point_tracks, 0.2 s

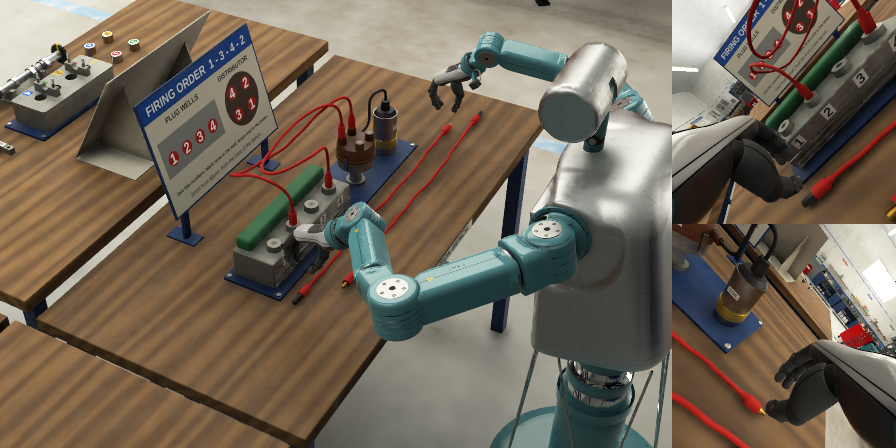R 292 -311 2693, 5 73 68, -87 -31 39, 27, tips 15 26 124, 23 68 125, 7 68 125. L -69 86 2204, -22 73 64, 85 47 -25, 27, tips 15 -26 124, 24 -68 125, 7 -68 125. Base. Camera 2339, -1 -78 -63
0: (447.0, 66.6, 2.611)
1: (454.0, 107.0, 2.684)
2: (437.8, 102.3, 2.702)
3: (0.015, 0.026, 0.124)
4: (0.023, 0.068, 0.125)
5: (0.007, 0.068, 0.125)
10: (314.7, 222.0, 2.127)
11: (312.1, 268.3, 2.198)
12: (293.7, 257.7, 2.210)
13: (0.015, -0.026, 0.124)
14: (0.024, -0.068, 0.125)
15: (0.007, -0.068, 0.125)
base: (0.000, 0.000, 0.000)

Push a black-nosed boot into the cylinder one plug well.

0: (446.8, 69.7, 2.617)
1: (453.9, 109.9, 2.689)
2: (437.6, 105.2, 2.708)
10: (314.9, 228.3, 2.138)
11: (312.3, 274.2, 2.209)
12: (294.0, 263.6, 2.220)
13: (0.016, -0.026, 0.124)
